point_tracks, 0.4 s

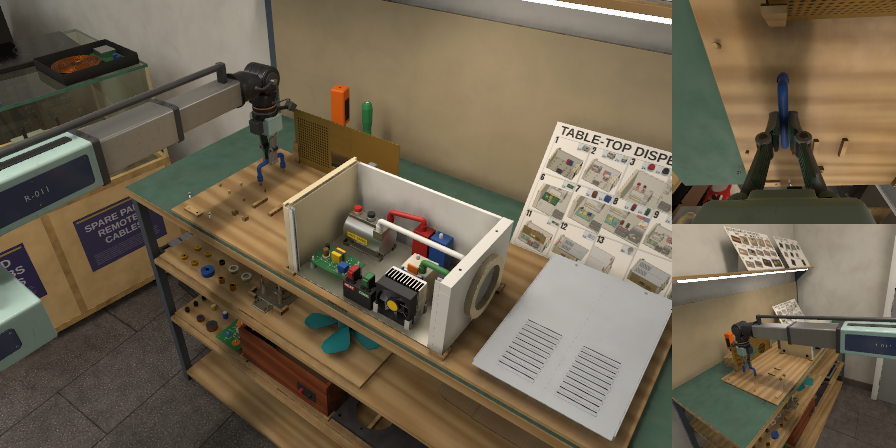R -181 -183 1503, 3 80 60, 78 36 -52, 10. Base. Camera 829, -2 -80 -60
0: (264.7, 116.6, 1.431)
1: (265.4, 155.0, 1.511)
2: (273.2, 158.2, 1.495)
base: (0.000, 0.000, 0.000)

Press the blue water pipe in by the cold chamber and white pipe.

0: (273.5, 90.7, 1.347)
1: (275.0, 133.3, 1.425)
2: (280.7, 135.5, 1.414)
